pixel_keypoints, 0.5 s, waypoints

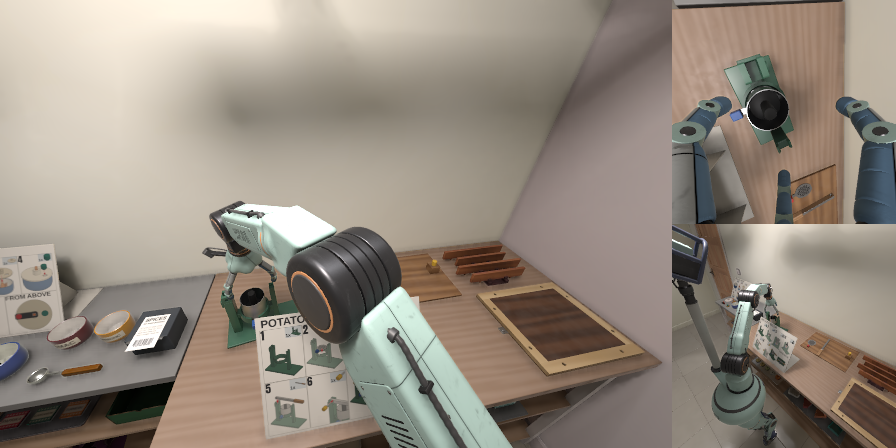R -265 161 686, -14 67 73, 49 -59 63, 128, tips 0 -72 147, 62 36 147, -62 36 147. Base. Camera 731, 0 -85 -53

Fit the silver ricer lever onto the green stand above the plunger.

R449533532434578568461542517t500513500i482490500m518490500 B500500500
